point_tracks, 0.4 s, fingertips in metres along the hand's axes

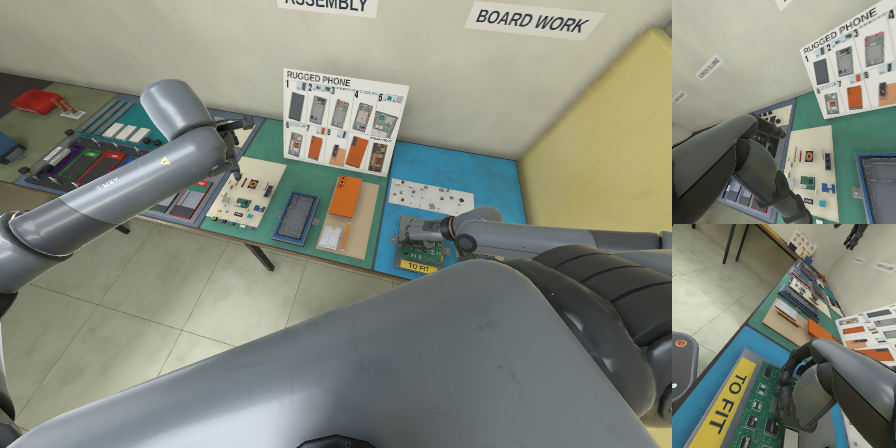R 237 68 705, 0 47 88, -92 -35 19, 0, tips 17 38 107, 25 55 109, 6 45 64, -14 43 57. L -253 -164 554, 0 48 88, 34 83 -45, 96, tips 17 13 122, 29 -106 123, 6 -107 125, -18 -107 121. Base. Camera 676, 0 -48 -88
0: (423.6, 227.3, 0.599)
1: (413.5, 245.8, 0.703)
2: (407.2, 243.4, 0.707)
3 thumb: (0.017, 0.038, 0.107)
4 index: (0.025, 0.055, 0.109)
5 middle: (0.006, 0.045, 0.064)
6 ring: (-0.014, 0.043, 0.057)
10: (208.5, 112.3, 0.448)
11: (235.9, 173.6, 0.528)
12: (229.6, 141.1, 0.580)
13 thumb: (0.017, 0.013, 0.122)
14 index: (0.029, -0.106, 0.123)
15 middle: (0.006, -0.107, 0.125)
16 ring: (-0.018, -0.107, 0.121)
base: (0.000, 0.000, 0.000)

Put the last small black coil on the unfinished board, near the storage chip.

0: (423.1, 227.6, 0.602)
1: (413.1, 245.9, 0.706)
2: (406.9, 243.6, 0.710)
5 middle: (0.006, 0.044, 0.065)
6 ring: (-0.013, 0.042, 0.057)
10: (208.5, 112.3, 0.448)
11: (235.8, 173.6, 0.528)
12: (229.6, 141.1, 0.580)
